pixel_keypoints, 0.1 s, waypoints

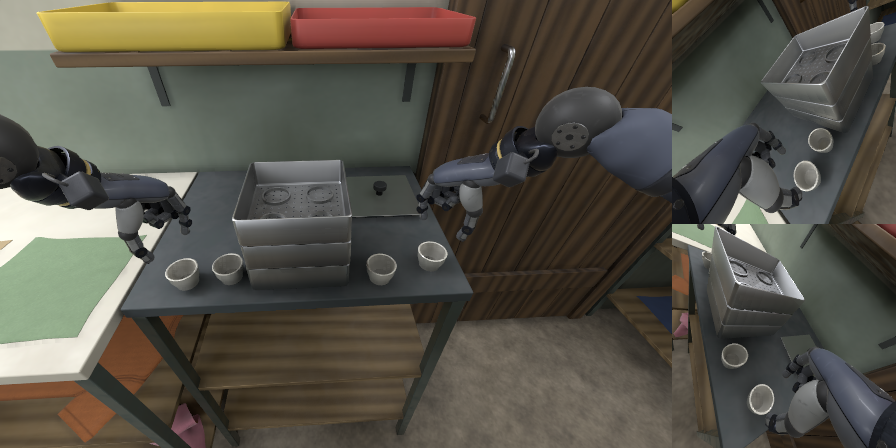R 179 -2 500, 0 77 64, -69 -47 55, 37, tips 15 10 125, 15 82 126, 6 43 74, -10 41 66, -22 39 59. L -265 25 466, 0 76 64, -45 57 -68, 35, tips 15 -12 125, 15 -80 126, 6 -44 73, -10 -40 65, -21 -39 58. Base. Head 0 40. Camera 421, 0 -77 -64

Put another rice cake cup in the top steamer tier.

R623419513616519526589496516t500499500i500501500m500501500r500500500l501500501 L302442519323548531347520515t500498499i500502500m500500499r500500500l500500501 B501500500 E505500
